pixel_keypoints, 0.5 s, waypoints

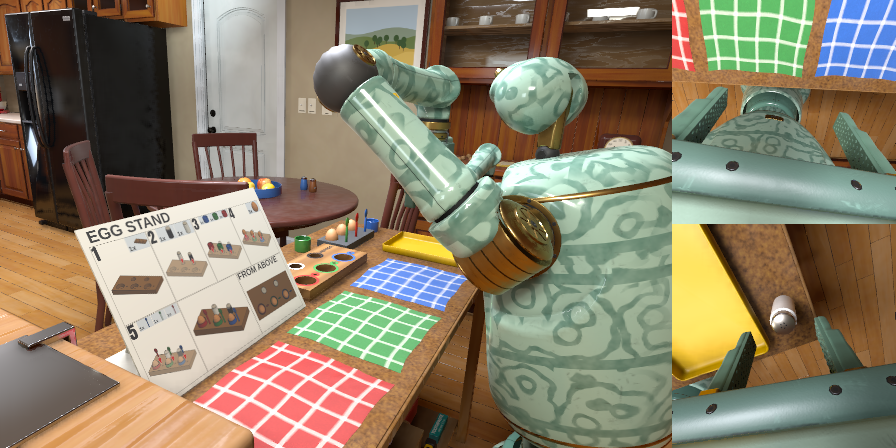R 473 -12 1468, -4 96 28, 63 -19 75, 62. L 182 -55 902, -4 96 28, 63 -19 75, 110. Base. Camera 1252, 4 -96 -28

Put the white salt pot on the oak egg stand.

R644448504635503506643498501 L593370499
